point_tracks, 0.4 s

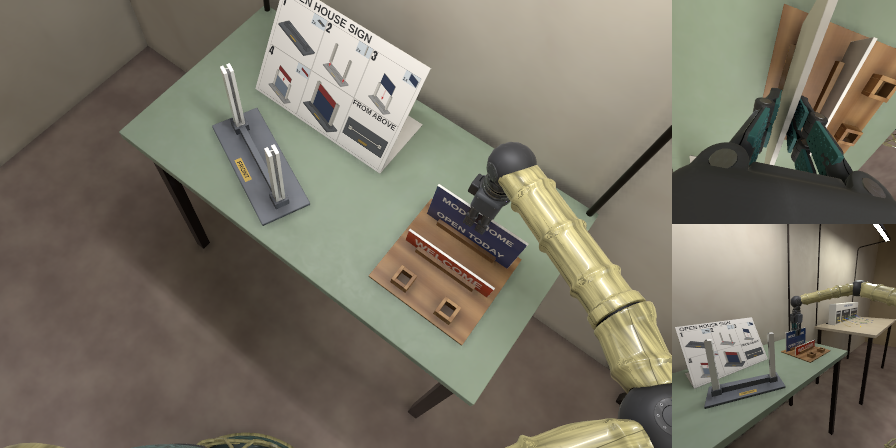R 317 -12 1240, -2 41 91, -62 71 -34, 19. Camera 1237, 2 -41 -91
0: (493.5, 192.5, 1.131)
1: (483.0, 211.5, 1.246)
2: (473.6, 223.9, 1.233)

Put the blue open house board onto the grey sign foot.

0: (494.4, 191.0, 1.123)
1: (481.4, 213.1, 1.236)
2: (476.5, 219.6, 1.229)
